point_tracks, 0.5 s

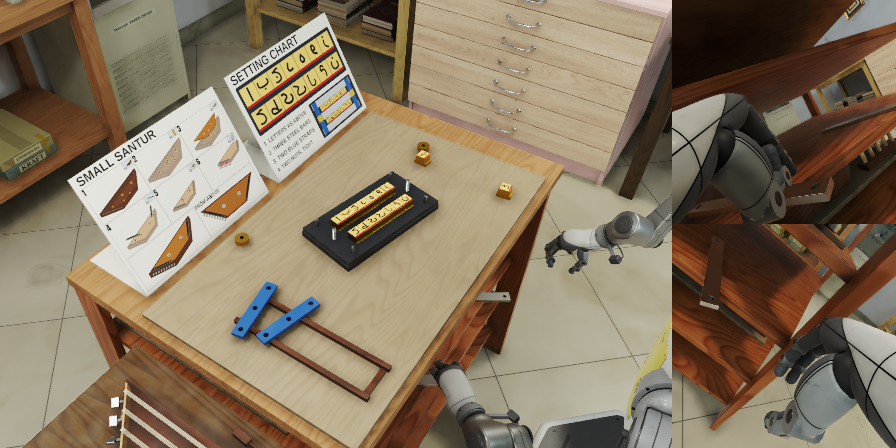R 635 117 1794, -7 69 72, -86 -41 30, 41, tips 14 23 134, 26 79 135, 7 80 135, -11 43 71. L 267 363 1559, -14 3 99, 39 92 2, 0, tips 22 -48 87, 19 -50 134, 7 -47 81, -11 -43 72. Base. Camera 1843, 0 -72 -70
0: (576.0, 235.9, 1.707)
1: (571.7, 269.3, 1.785)
2: (550.8, 260.0, 1.803)
3: (0.014, 0.023, 0.134)
4: (0.026, 0.079, 0.135)
5: (0.007, 0.080, 0.135)
6: (-0.011, 0.043, 0.071)
10: (460.8, 382.2, 1.441)
11: (445.9, 375.4, 1.560)
12: (442.8, 367.9, 1.559)
13: (0.022, -0.048, 0.087)
14: (0.019, -0.050, 0.134)
15: (0.007, -0.047, 0.081)
16: (-0.011, -0.043, 0.072)
base: (0.000, 0.000, 0.000)

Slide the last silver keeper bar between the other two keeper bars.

0: (576.0, 235.9, 1.708)
1: (571.7, 269.3, 1.785)
2: (550.8, 260.1, 1.803)
5: (0.007, 0.079, 0.135)
10: (427.9, 386.3, 1.438)
11: (413.1, 378.2, 1.556)
12: (409.1, 371.2, 1.554)
14: (0.018, -0.051, 0.135)
